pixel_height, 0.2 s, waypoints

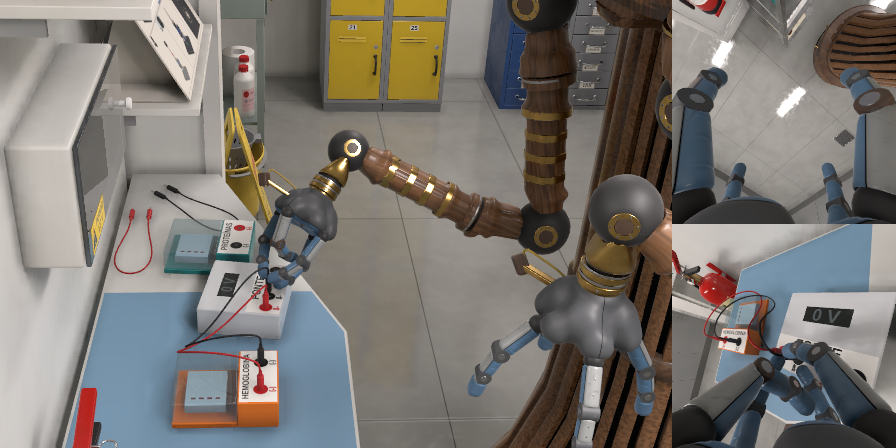R -90 1014 1489, -51 66 -56, 44 75 49, 0, tips 0 34 121, 11 -1 178, 0 41 179, -10 -1 178. L 318 809 928, -10 99 3, 2 -2 100, 195, tips 0 110 179, 110 0 179, 0 -110 179, -110 0 179. Base. Camera 1127, 2 52 86, 100 -3 0

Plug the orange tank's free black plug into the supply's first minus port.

R269275106524500478500t500500500i487501492m500501500r512500493 L559393317500500500500 B500500500
